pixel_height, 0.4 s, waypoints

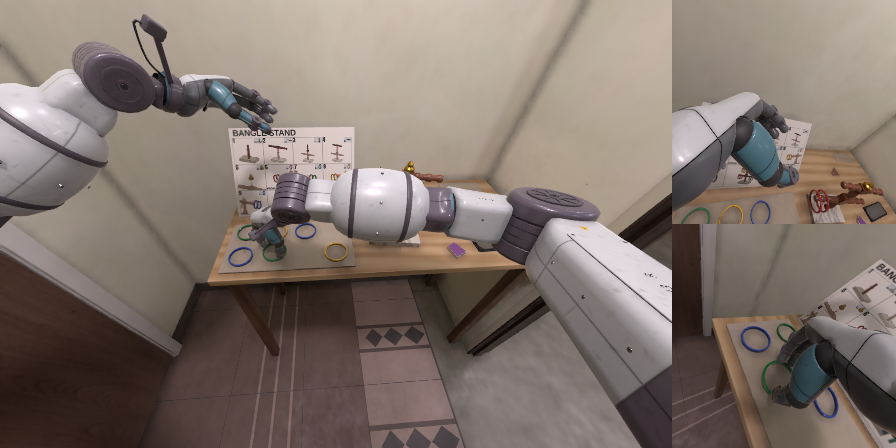R -186 502 425, -2 100 -2, -70 0 71, 47, tips 21 23 153, 34 87 155, 9 92 155. L -165 189 547, 81 57 9, 11 0 -99, 67, tips 21 -14 153, 34 -102 154, 9 -102 154. Base. Camera 555, 0 70 72, 100 0 0

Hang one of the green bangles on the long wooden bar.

R324243075480536534485t502516497i499495498m500491497 L265118366500500500501t500501500i500500500m500500500 B500500500
